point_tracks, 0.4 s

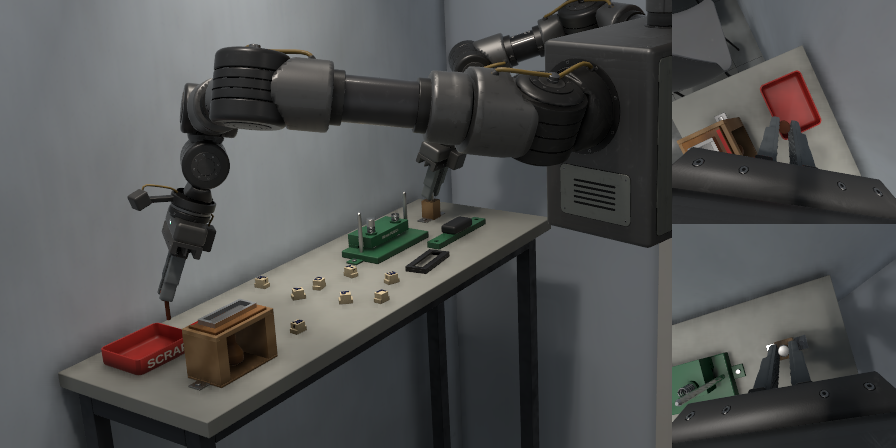R 195 -69 2300, -22 82 53, 66 -27 70, 14. L -259 101 1712, -30 93 20, -25 -28 93, 14. Camera 712, -7 -95 -31
0: (446.0, 139.4, 2.237)
1: (424.9, 191.7, 2.288)
2: (435.0, 187.5, 2.312)
10: (187.5, 215.9, 1.689)
11: (164.6, 285.6, 1.728)
12: (167.2, 293.0, 1.696)

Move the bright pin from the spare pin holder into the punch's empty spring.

0: (443.9, 111.1, 2.216)
1: (424.7, 163.8, 2.272)
2: (430.6, 161.4, 2.286)
10: (187.6, 215.8, 1.688)
11: (165.2, 286.9, 1.721)
12: (166.7, 291.4, 1.703)
